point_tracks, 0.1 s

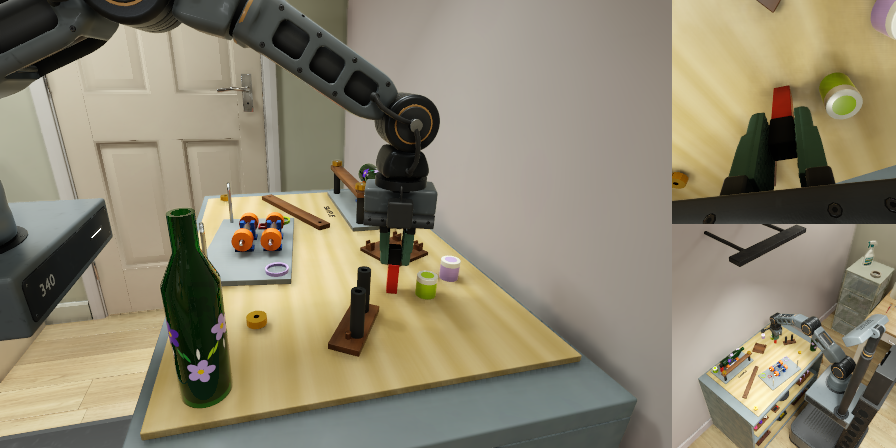R 87 42 547, -1 93 37, 99 6 -11, 19. Base. Camera 317, 1 -93 -37
0: (400.3, 172.1, 0.502)
1: (380.6, 250.5, 0.549)
2: (407.4, 252.2, 0.545)
base: (0.000, 0.000, 0.000)

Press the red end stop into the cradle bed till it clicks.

0: (400.3, 172.0, 0.502)
1: (384.2, 250.7, 0.548)
2: (403.9, 252.0, 0.545)
